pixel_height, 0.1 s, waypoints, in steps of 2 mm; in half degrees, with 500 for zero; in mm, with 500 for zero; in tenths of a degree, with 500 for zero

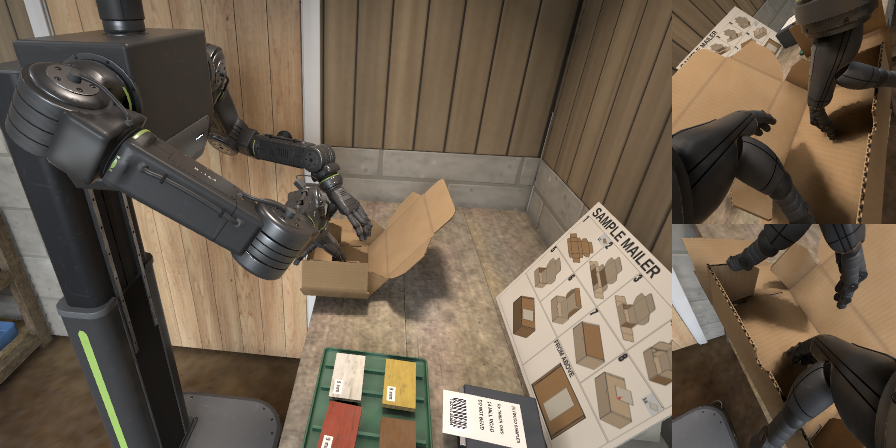R -37 590 858, -35 94 3, 88 32 36, 81, tips 13 -16 100, 17 94 102, 4 93 102, -11 97 98, -23 93 82. L 28 543 943, 2 100 -1, -73 3 68, 81, tips 12 28 93, 18 -107 94, 3 -105 95, -10 -106 92, -25 -101 75. Base. Camera 1440, 1 48 88, 100 -2 0

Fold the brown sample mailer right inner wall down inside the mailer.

R316266422500500502500t499500500i500502498m499509499r500499500l500501500 L343216468486495509500t501503497i500497497m500495496r500495496l499497496 B500500500
